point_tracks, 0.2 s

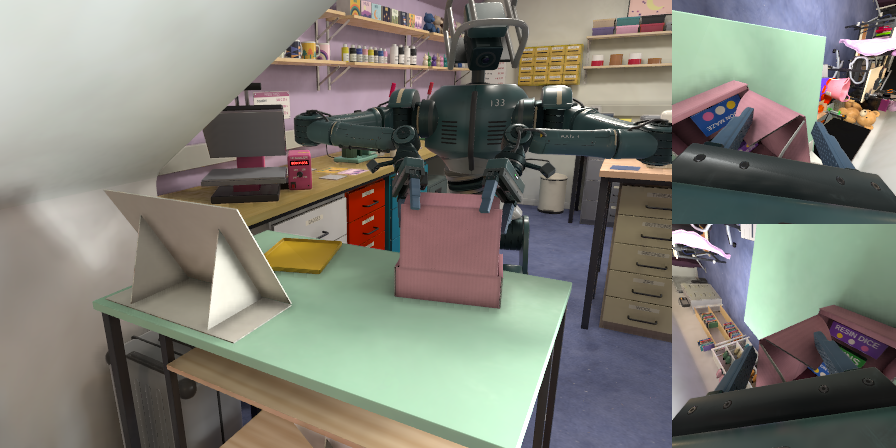R 167 -23 1083, -4 89 -46, -16 45 88, 81. L 342 -12 1022, -36 87 -34, -60 -49 -63, 82. Base. Camera 484, -2 -96 -28
0: (406.5, 169.3, 1.138)
1: (414.8, 202.2, 1.039)
2: (401.7, 222.8, 1.127)
10: (506.1, 171.1, 1.063)
11: (483.5, 205.1, 0.991)
12: (502.0, 228.7, 1.054)
base: (0.000, 0.000, 0.000)

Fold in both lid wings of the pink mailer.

0: (407.0, 176.2, 1.165)
1: (413.8, 210.9, 1.074)
2: (403.4, 226.8, 1.145)
10: (506.5, 178.1, 1.088)
11: (486.4, 214.1, 1.021)
12: (500.8, 232.3, 1.073)
